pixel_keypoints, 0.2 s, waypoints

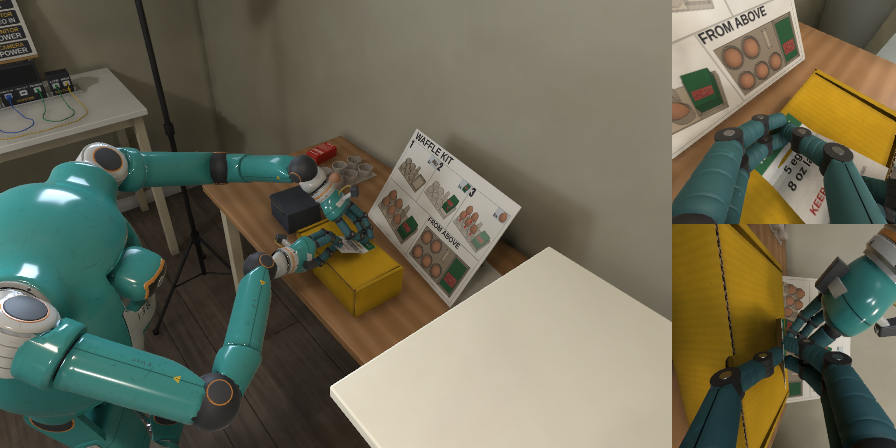R -5 51 1200, 67 -19 72, 25 -85 -46, 0, tips 0 -8 145, 12 5 147, -12 5 146. L 74 34 1241, 66 71 24, -36 58 -73, 0, tips 0 5 145, 12 -6 146, -12 -1 145. Base. Camera 916, 0 -78 -62

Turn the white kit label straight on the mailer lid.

R462546500496536501498522498t500507497i500493497m500495498 L499468504528522505531515505t500497499i500500499m500499501 B500500500
